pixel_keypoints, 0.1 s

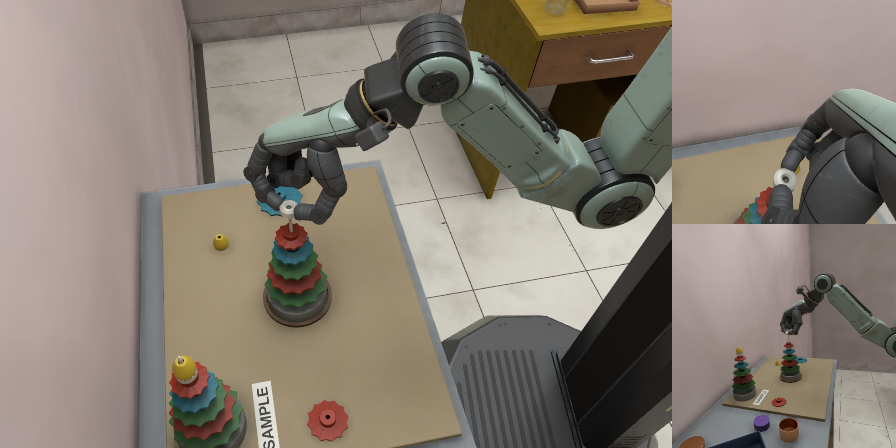R -60 -13 733, -18 83 53, -87 -39 30, 7, tips 23 37 128, 24 72 131, 8 54 76, -14 52 67. Camera 782, 0 -62 -79

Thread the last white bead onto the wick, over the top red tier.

R466355503459490504444481502t501505498i501493496m500500500r500500500
